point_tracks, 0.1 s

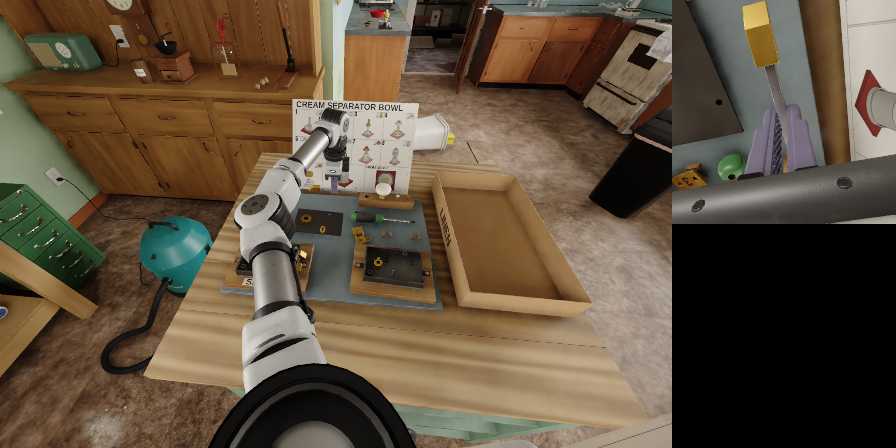R -4 -118 850, 0 68 73, 9 -73 68, 7. Base. Camera 608, 0 -69 -73
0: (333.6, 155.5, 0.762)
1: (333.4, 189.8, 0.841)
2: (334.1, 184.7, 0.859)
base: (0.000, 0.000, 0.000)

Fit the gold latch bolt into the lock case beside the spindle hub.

0: (336.0, 144.8, 0.723)
1: (335.2, 181.1, 0.805)
2: (336.6, 177.3, 0.818)
